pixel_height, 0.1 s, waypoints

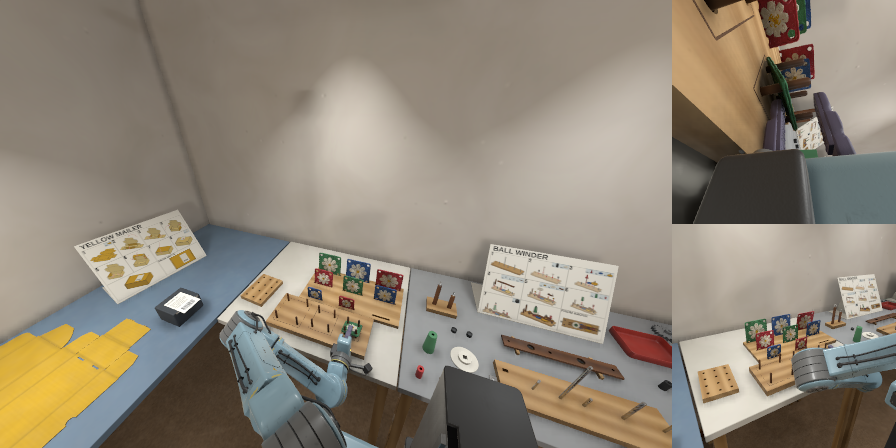R 52 777 524, 34 0 94, 1 -100 0, 30. Base. Camera 818, 0 50 87, 100 0 0

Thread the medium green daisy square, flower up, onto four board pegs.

R348334043 B501500500
